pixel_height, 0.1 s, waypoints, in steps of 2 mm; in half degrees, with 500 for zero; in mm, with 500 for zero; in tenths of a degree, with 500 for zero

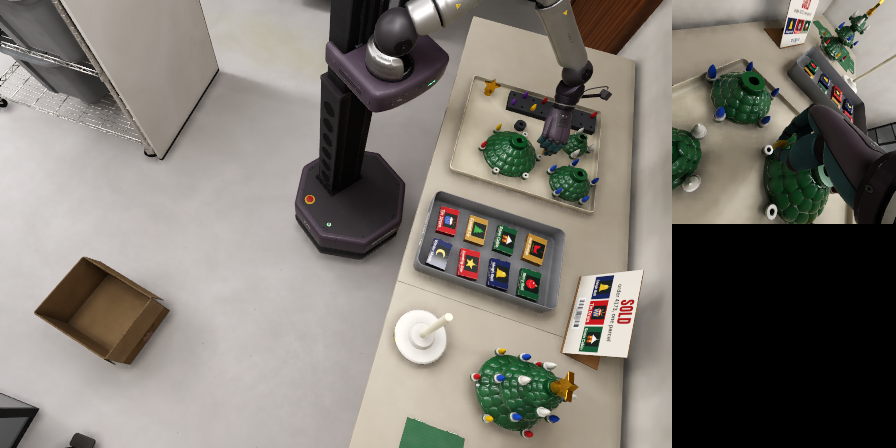R 717 1041 744, 0 100 0, -15 0 -99, 1, tips 15 36 124, 16 60 125, 7 45 63, -10 42 56, -22 42 50. Base. Camera 1953, 4 91 41, 100 -5 0

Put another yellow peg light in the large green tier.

R541152443500501500499t502512496i502489496m500500500r501499501l500500500 B500501500
